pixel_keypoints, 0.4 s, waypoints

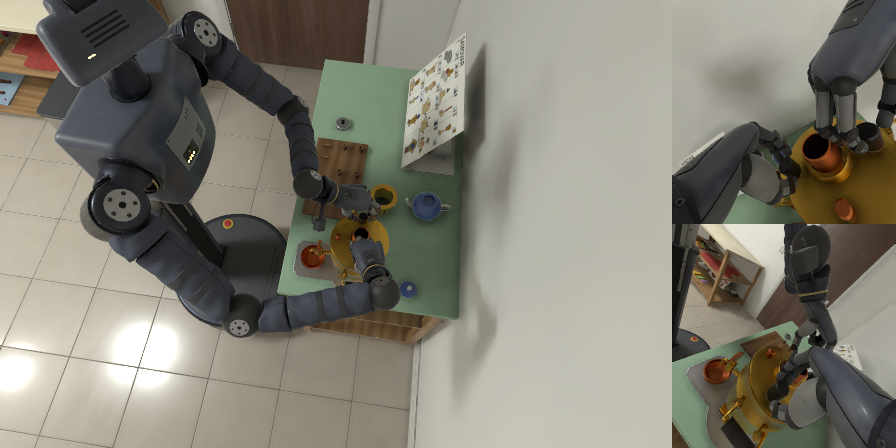R 59 92 1114, -5 21 98, -19 -96 19, 29, tips 15 25 124, 24 69 125, 6 69 125, -10 40 66, -21 39 60. L 73 -20 1165, 20 39 90, -98 12 16, 28, tips 15 -25 124, 24 -69 126, 6 -69 125, -10 -40 66, -21 -40 59. Base. Camera 1313, 1 -40 -92

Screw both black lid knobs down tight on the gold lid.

R526540500523561501519539500t500504500i500496500m500495500r500500500l500500500 L518460500519489500533486501t500496500i500506500m500504500r500500500l500500501 B500500500
